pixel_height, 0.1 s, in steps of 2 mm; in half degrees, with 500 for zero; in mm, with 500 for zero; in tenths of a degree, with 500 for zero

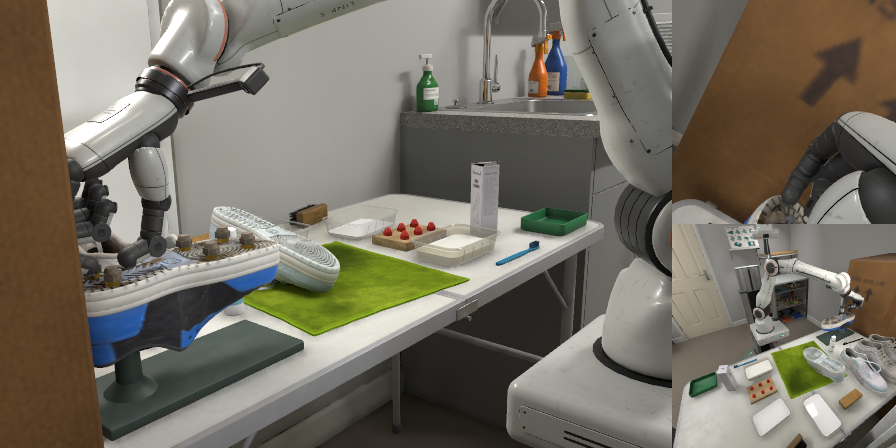R -244 210 651, -6 99 -9, -71 -11 -70, 9, tips 24 45 155, 25 88 157, 9 62 103, -14 58 89, -31 56 82. Base. Camera 1072, -1 24 97, 100 3 0

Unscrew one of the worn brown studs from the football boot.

R108271432501529502500t500500500i500500500m500500503r500500502l501500501 B500500500
